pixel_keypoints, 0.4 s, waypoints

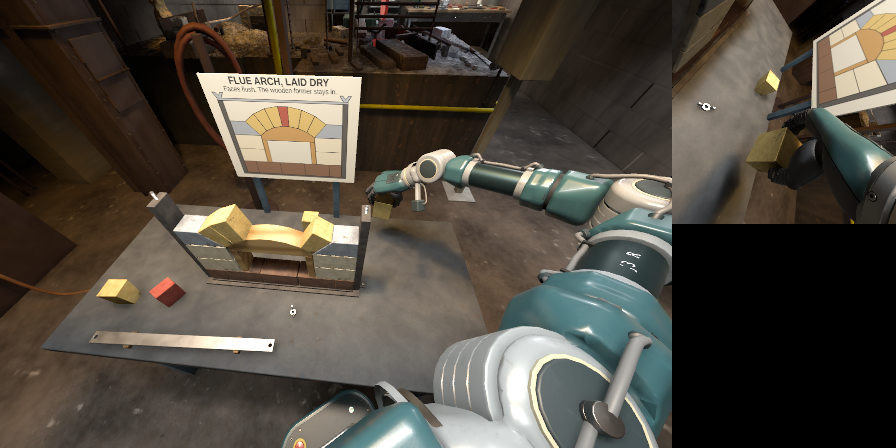R 154 -70 725, 10 40 91, -95 -24 22, 51, tips 15 13 125, 24 78 125, 6 78 125, -10 41 57, -22 42 52. Base. Camera 682, 0 -66 -75

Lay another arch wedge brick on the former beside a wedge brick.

R530388365539444367523433382t503541489i498479495m499479494r499501499l500500500 B500500500
